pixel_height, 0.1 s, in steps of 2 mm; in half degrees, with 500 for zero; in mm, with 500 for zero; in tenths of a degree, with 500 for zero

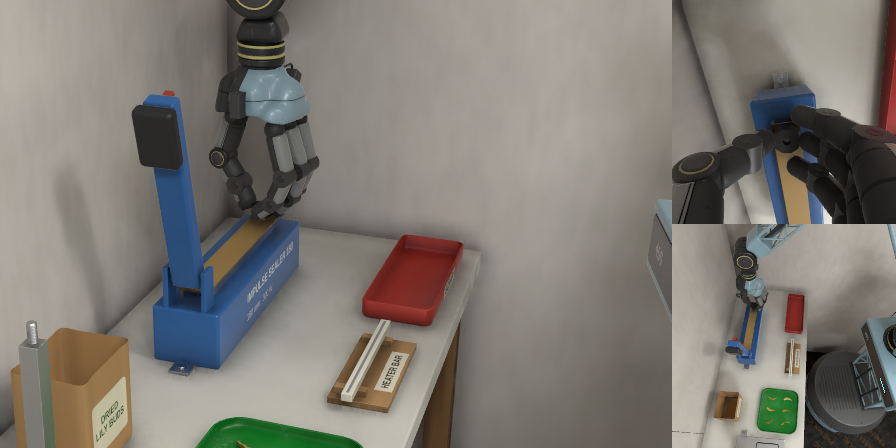R -82 495 1320, 1 100 -1, 89 -1 -45, 24, tips 0 -21 176, 30 15 177, 0 26 180, -30 15 176. Base. Camera 1428, 1 37 93, 100 -3 0

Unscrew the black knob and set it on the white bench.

R261196466500504500486t500502499i500501500m500497499r500500500 B500500500
